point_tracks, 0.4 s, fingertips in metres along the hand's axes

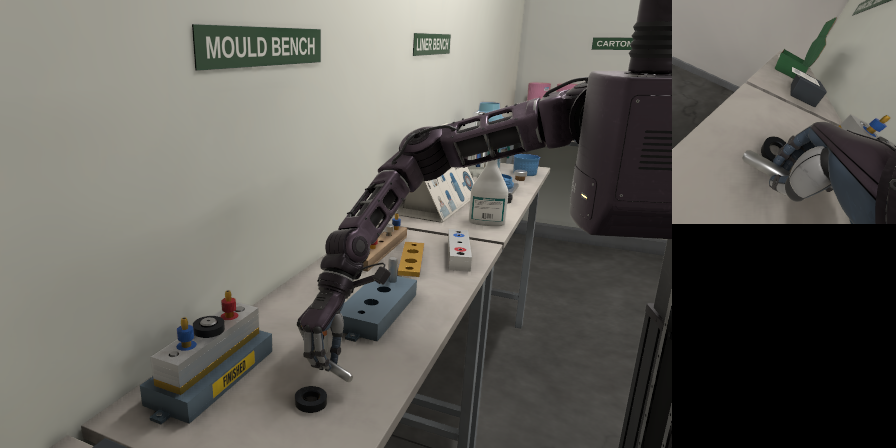R -12 231 929, 13 98 13, -67 18 -72, 10, tips 12 28 104, 19 50 105, 4 51 105, -9 35 48, -18 35 43. Base. Camera 559, 0 -95 -32
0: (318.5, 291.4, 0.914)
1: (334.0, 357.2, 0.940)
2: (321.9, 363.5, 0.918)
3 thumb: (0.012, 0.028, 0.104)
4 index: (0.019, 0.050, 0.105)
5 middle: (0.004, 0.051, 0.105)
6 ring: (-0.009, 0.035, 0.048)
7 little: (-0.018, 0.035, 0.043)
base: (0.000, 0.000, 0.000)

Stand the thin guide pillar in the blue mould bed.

0: (336.0, 267.5, 0.891)
1: (335.3, 331.2, 0.936)
2: (328.1, 335.6, 0.921)
3 thumb: (0.014, 0.045, 0.098)
4 index: (0.018, 0.043, 0.102)
5 middle: (0.004, 0.042, 0.101)
6 ring: (-0.009, 0.036, 0.047)
7 little: (-0.018, 0.034, 0.043)
